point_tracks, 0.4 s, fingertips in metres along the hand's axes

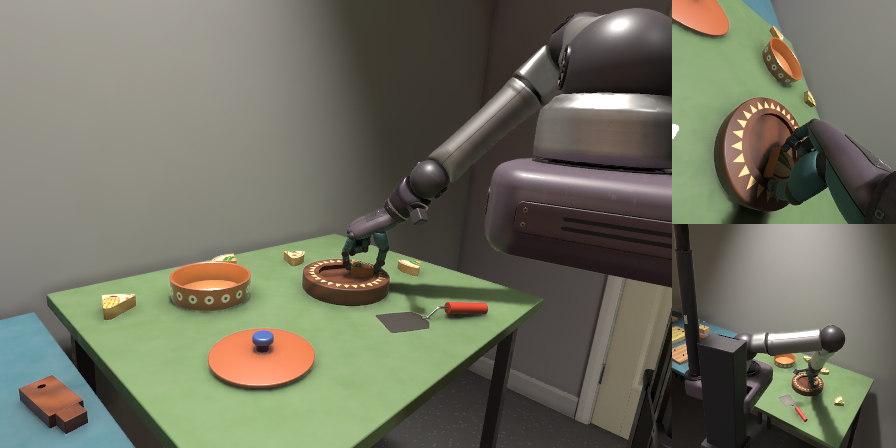R 57 91 924, -8 89 45, -100 -9 0, 30, tips 15 16 124, 15 75 126, 6 45 63, -10 43 56, -22 42 51. Base. Camera 354, 7 -97 -24
0: (367.2, 215.5, 0.869)
1: (372.3, 265.5, 0.924)
2: (349.7, 263.5, 0.924)
3 thumb: (0.015, 0.016, 0.124)
4 index: (0.015, 0.075, 0.126)
5 middle: (0.006, 0.045, 0.063)
6 ring: (-0.010, 0.043, 0.056)
7 little: (-0.022, 0.042, 0.051)
base: (0.000, 0.000, 0.000)

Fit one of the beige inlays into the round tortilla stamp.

0: (367.3, 215.9, 0.869)
1: (374.3, 266.0, 0.924)
2: (348.0, 263.6, 0.924)
3 thumb: (0.016, 0.009, 0.124)
4 index: (0.016, 0.079, 0.126)
6 ring: (-0.011, 0.043, 0.056)
7 little: (-0.022, 0.042, 0.050)
